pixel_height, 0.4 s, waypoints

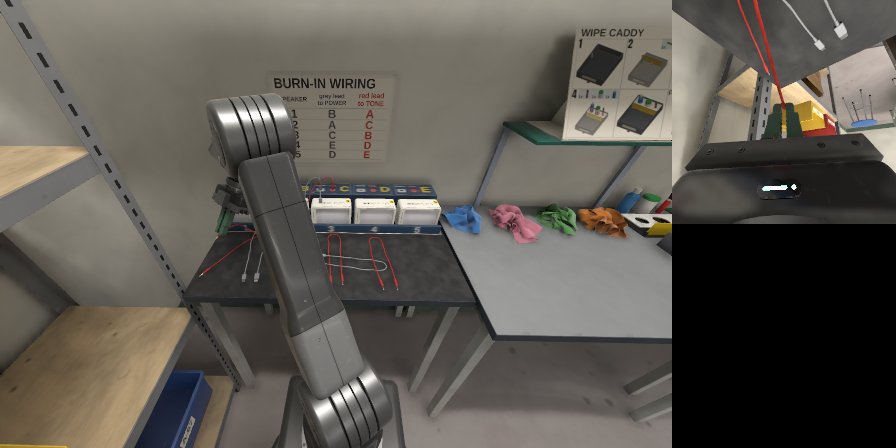R -333 466 568, -40 80 -44, 81 8 -59, 6. Base. Head 3 38. Camera 623, 0 62 79, 100 0 0

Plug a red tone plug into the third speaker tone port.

R223180293534513489494 B500500500
